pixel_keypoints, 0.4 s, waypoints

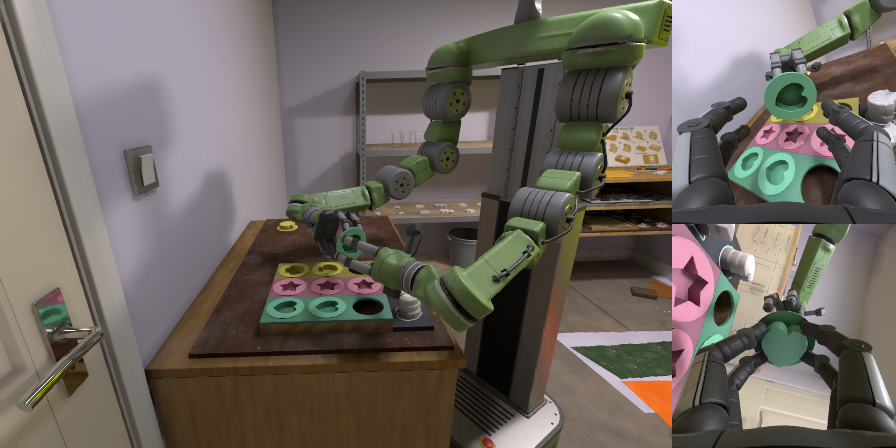R 30 40 778, 51 34 -79, 26 -94 -23, 36, tips 19 -26 146, 18 26 146, -18 26 146, -18 -27 146. L 53 62 710, -51 -19 84, 79 27 55, 83, tips 19 49 147, 18 -50 147, -18 -50 146, -18 49 147. Base. Camera 456, -3 -95 -33

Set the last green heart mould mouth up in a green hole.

R487505468512539457517513467t500507498i500489497m500489497r500512497 L565570505544544504506532492t500500500i500500500m500500500r500500500 B500500500
